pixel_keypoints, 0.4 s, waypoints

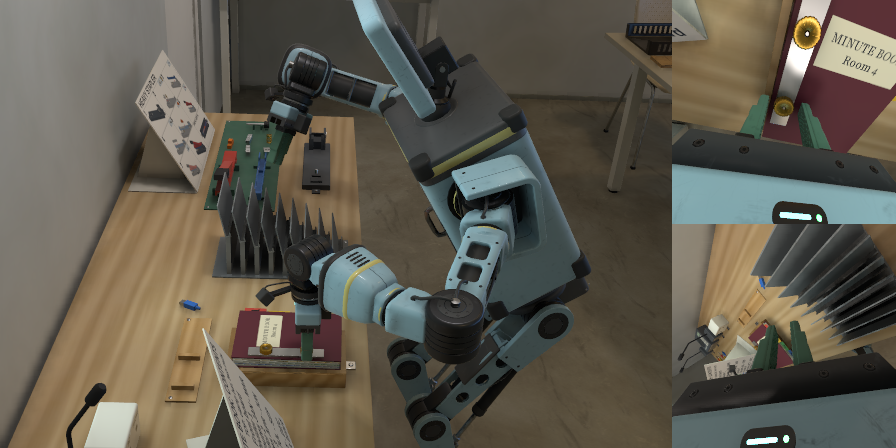R -137 -148 1922, -36 93 10, 43 7 90, 18. L -57 241 1670, -4 86 51, -4 -51 86, 40. Base. Camera 1916, 4 -86 -51

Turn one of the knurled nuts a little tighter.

R457326500 L475581483473643485474674481 B500500500
